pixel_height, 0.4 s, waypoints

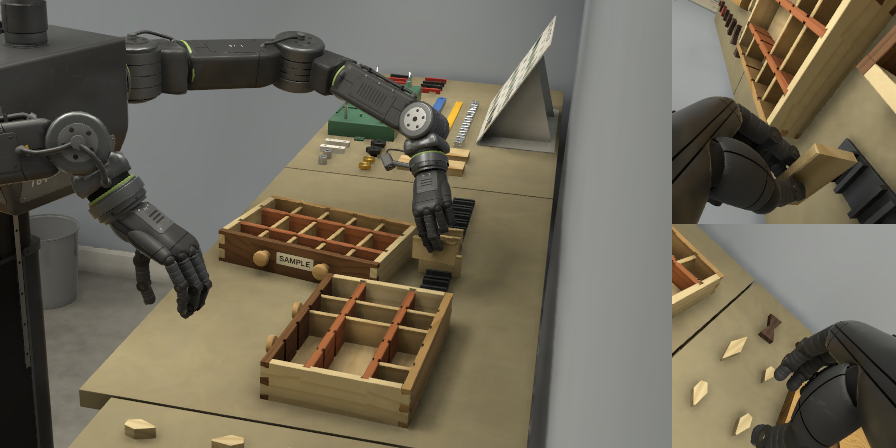R -167 502 998, 0 100 0, 97 0 -24, 39, tips 13 14 104, 18 65 106, 3 65 105, -10 65 103, -23 67 91. L 190 629 1484, 32 94 -8, 24 0 97, 3, tips 11 -30 105, 22 -44 106, 5 -47 106, -8 -34 52, -17 -34 47. Base. Camera 720, 2 38 93, 100 -4 0

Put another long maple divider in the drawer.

R170298218500500500501t500500500i500500500m500499500r500500500 L412254112500500499497t503482494i497509497m499507496r500500497l500500497 B500499500
